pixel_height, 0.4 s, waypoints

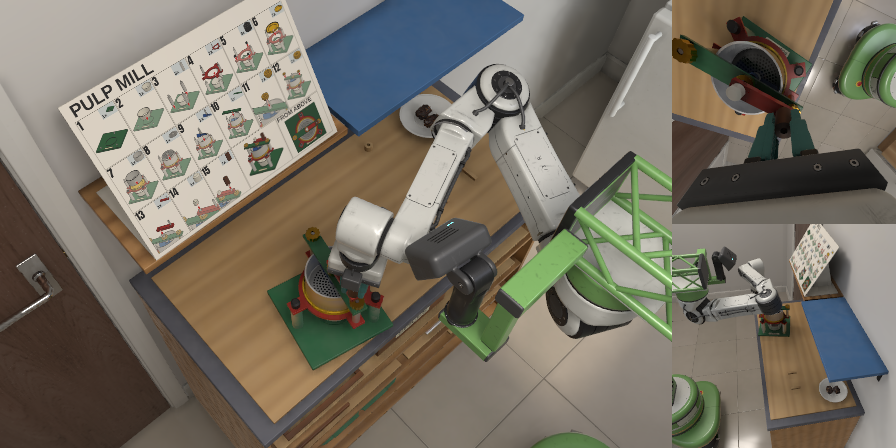R 38 1116 559, -3 100 3, 95 4 -31, 21. Base. Camera 1359, 0 85 53, 100 0 0

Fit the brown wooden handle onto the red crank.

R353286243500500500515 B500500500
